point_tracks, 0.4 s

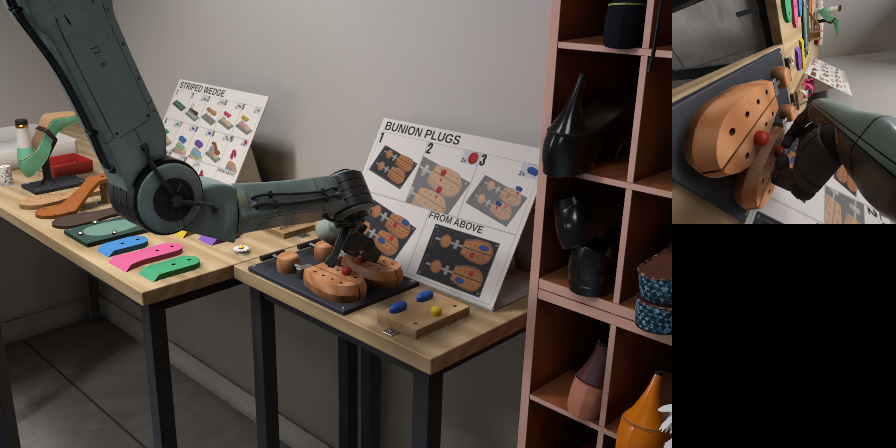R 53 59 1503, 55 51 67, -66 -23 71, 4, tips 22 38 129, 25 68 131, 8 53 80, -13 50 71. Camera 597, -1 -95 -32
0: (328.1, 222.0, 1.423)
1: (367.1, 255.4, 1.495)
2: (358.6, 252.2, 1.511)
3: (0.022, 0.038, 0.129)
4: (0.025, 0.068, 0.131)
5: (0.008, 0.053, 0.080)
6: (-0.013, 0.050, 0.071)

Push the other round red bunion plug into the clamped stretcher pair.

0: (328.2, 223.3, 1.424)
1: (366.7, 256.5, 1.496)
2: (359.1, 253.6, 1.512)
3: (0.022, 0.039, 0.129)
4: (0.025, 0.067, 0.131)
